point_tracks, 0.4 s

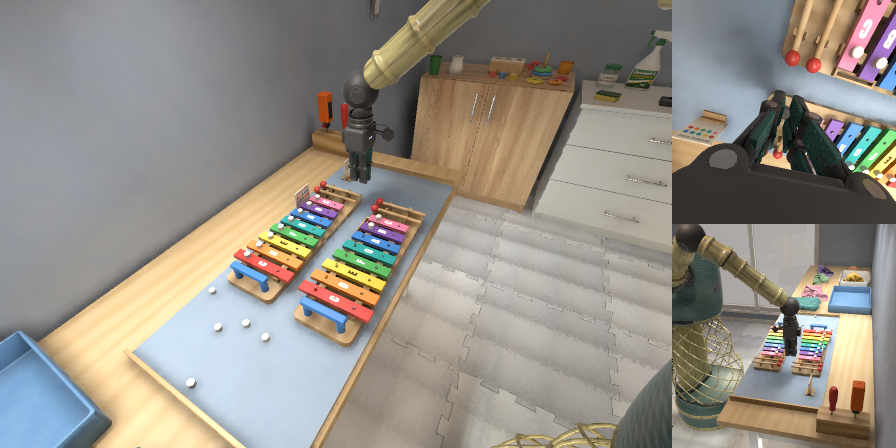R 70 -141 873, 5 76 65, -51 58 -64, 9. Base. Camera 581, -5 -77 -64
0: (359.6, 133.6, 0.796)
1: (361.8, 171.2, 0.883)
2: (357.1, 176.0, 0.864)
base: (0.000, 0.000, 0.000)

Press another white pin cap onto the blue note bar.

0: (361.6, 157.9, 0.702)
1: (363.3, 198.3, 0.786)
2: (359.7, 202.4, 0.773)
